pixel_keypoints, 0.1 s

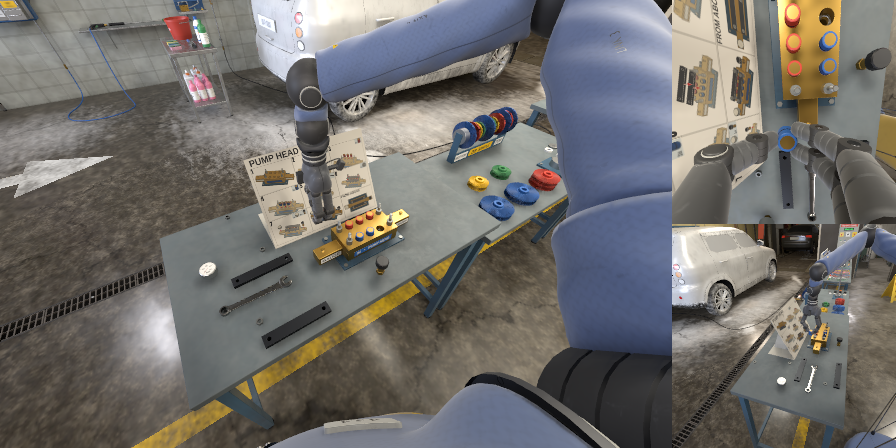R -54 -36 770, 0 69 73, 41 66 -62, 14, tips 0 -18 176, 15 18 178, -15 20 177. Base. Head -15 46. Camera 695, 0 -69 -72

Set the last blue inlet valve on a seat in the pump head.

R500427506498474500501480511t500512495i500491497m500491497
